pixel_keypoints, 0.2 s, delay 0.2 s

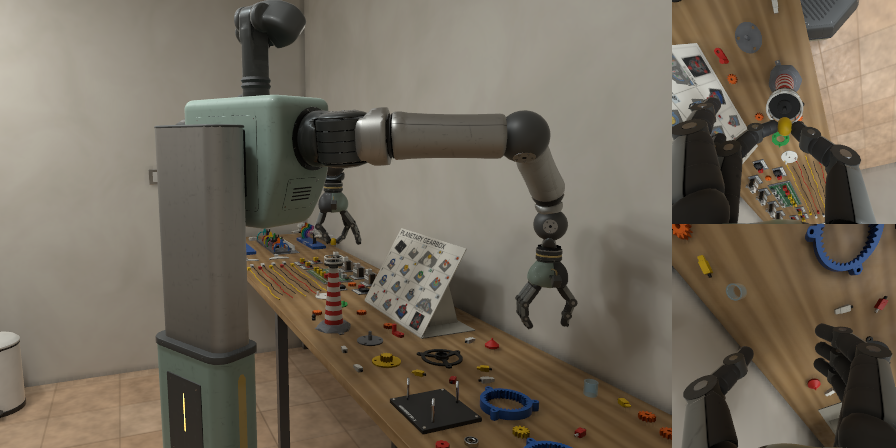R 508 232 1356, 0 99 14, -100 -1 7, 72, tips 0 -46 145, 23 43 146, 0 44 147, -23 43 146. L -7 46 1741, 1 99 15, -100 0 5, 12, tips 0 16 144, 23 -77 145, 0 -13 146, -23 -78 145. Base. Camera 602, -1 -99 -15

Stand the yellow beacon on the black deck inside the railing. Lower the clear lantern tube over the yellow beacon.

R747597462766671462724670463t500500500i500500500m500501500r500500500 L496464500494520500500520500t500487495i500500500m500518492r500499500 B500500500
